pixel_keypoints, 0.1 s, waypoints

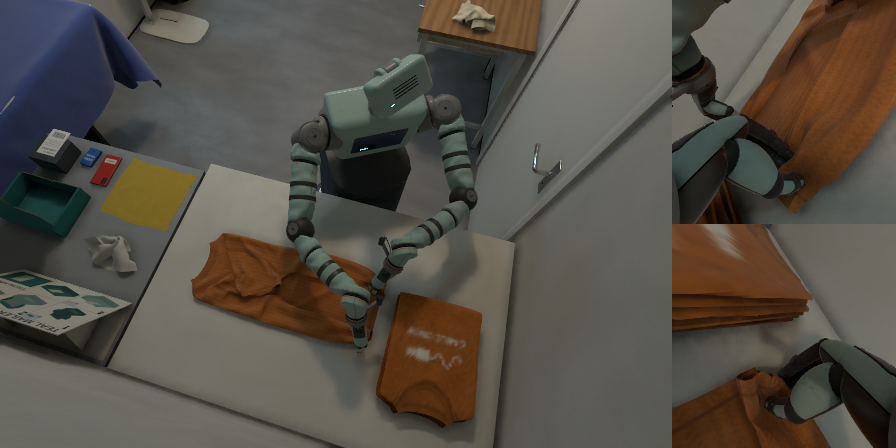R 78 373 1260, -1 38 92, 10 92 -38, 10, tips 12 26 104, 18 48 105, 3 50 105. L 138 211 1334, -1 42 91, 62 -71 33, 12, tips 12 -25 105, 18 -50 105, 3 -49 105. Base. Camera 1315, 1 -42 -91

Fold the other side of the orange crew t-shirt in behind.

R526663503522666501523675504t500504501i500492500m500492500 L542577502540589500536596503t500498500i500505501m500508500 B500500500
